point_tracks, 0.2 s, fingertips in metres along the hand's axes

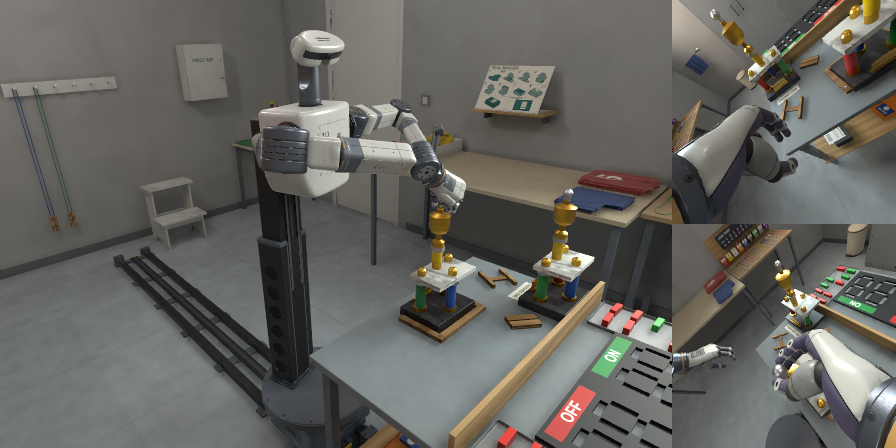R 293 -86 1189, -4 20 98, 94 33 -3, 17, tips 15 31 124, 24 63 125, 6 63 125, -10 43 56, -22 42 51. L 388 -50 1576, 3 92 38, -68 -26 69, 35, tips 15 -22 124, 24 -72 125, 6 -72 126, -10 -40 66, -21 -39 60. Base. Camera 775, -3 -92 -38
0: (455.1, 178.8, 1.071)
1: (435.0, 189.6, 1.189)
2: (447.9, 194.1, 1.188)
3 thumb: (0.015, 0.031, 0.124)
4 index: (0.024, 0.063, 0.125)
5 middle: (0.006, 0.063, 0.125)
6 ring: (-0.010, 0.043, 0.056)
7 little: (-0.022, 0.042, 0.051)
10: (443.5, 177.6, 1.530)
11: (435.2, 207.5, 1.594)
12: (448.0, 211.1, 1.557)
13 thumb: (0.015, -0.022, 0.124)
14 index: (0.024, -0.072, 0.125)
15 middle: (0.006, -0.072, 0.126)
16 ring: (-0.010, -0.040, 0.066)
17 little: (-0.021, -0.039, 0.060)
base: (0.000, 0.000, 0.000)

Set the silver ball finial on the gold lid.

0: (454.3, 181.8, 1.076)
1: (436.9, 192.2, 1.194)
2: (444.6, 195.1, 1.193)
3 thumb: (0.015, 0.037, 0.122)
4 index: (0.023, 0.060, 0.124)
5 middle: (0.006, 0.059, 0.124)
6 ring: (-0.010, 0.043, 0.057)
7 little: (-0.021, 0.041, 0.052)
10: (443.7, 177.7, 1.530)
11: (435.3, 207.6, 1.594)
12: (448.2, 211.2, 1.557)
13 thumb: (0.015, -0.021, 0.124)
15 middle: (0.006, -0.072, 0.125)
